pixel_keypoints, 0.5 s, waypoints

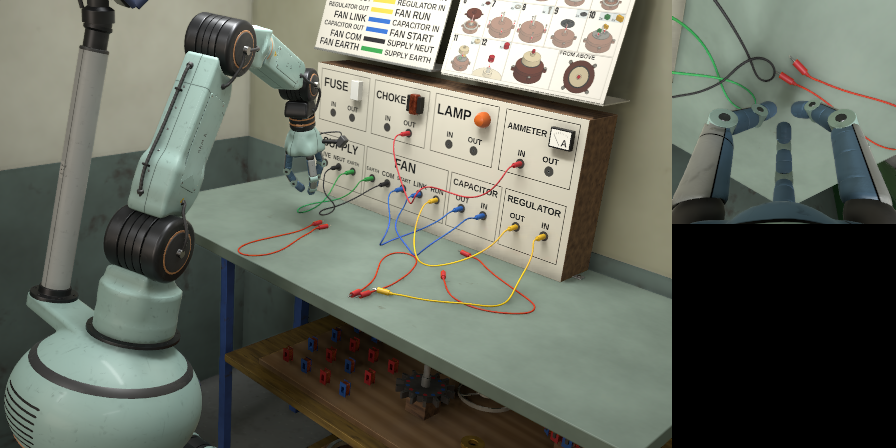R -65 -90 1820, 7 88 47, -65 40 -64, 19, tips 0 -18 146, 15 9 146, -15 8 146. Base. Camera 630, 7 -94 -34

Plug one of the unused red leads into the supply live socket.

R468407512478470513466481510t500499500i500500500m500500500
